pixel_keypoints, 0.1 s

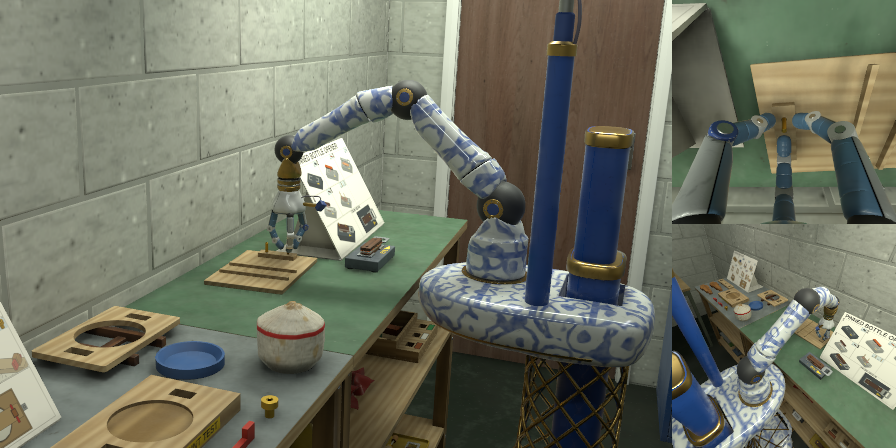R -125 55 2009, -3 97 26, -77 14 -62, 23, tips 0 -20 147, 17 10 147, -17 10 146. Base. Camera 619, 3 -97 -26

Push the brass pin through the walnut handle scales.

R452463500456528499447531502t500508501i494497501m506497501 B500500500
